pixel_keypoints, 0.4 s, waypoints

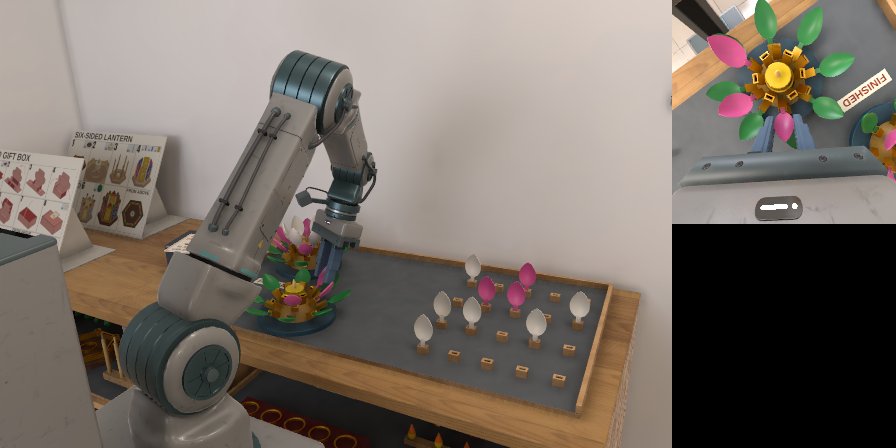R -22 101 1182, -25 95 17, -50 -28 82, 27. Base. Camera 568, -5 -94 -33

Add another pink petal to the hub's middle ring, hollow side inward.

R503488499495581495480566504 B500500500
